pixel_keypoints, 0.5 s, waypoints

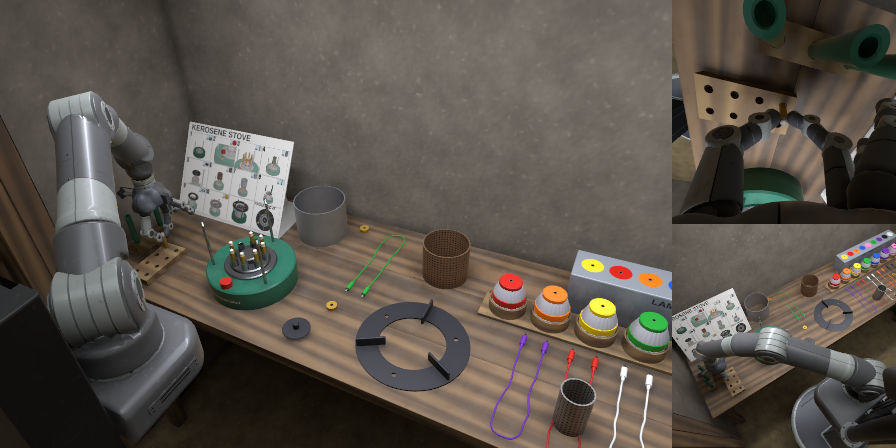R -521 30 1561, 8 80 59, 31 -58 75, 7, tips 0 -17 175, 30 119 162, 0 14 177, -30 118 162. Base. Camera 1764, -8 -81 -58

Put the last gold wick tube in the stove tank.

R326437453336493458339487455t500506498i500485510m500490496r500485510
